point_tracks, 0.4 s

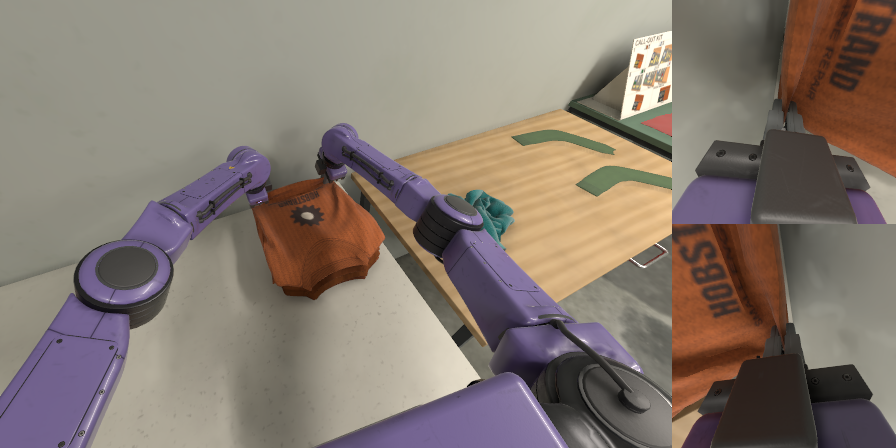R -30 -147 856, -20 26 94, -39 -91 17, 8. L -235 -72 792, -20 26 94, 38 91 -17, 8. Base. Head -17 50. Camera 649, 0 -65 -76
0: (332.6, 158.6, 0.743)
1: (327.2, 180.8, 0.854)
2: (323.8, 173.0, 0.859)
10: (251.6, 182.2, 0.679)
11: (257.0, 202.9, 0.790)
12: (253.9, 194.5, 0.795)
base: (0.000, 0.000, 0.000)
head: (-0.301, 0.870)

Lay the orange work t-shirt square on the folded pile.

0: (332.3, 159.2, 0.746)
1: (326.9, 181.1, 0.858)
2: (323.6, 173.5, 0.862)
10: (251.5, 183.0, 0.682)
11: (256.9, 203.4, 0.793)
12: (253.8, 195.2, 0.797)
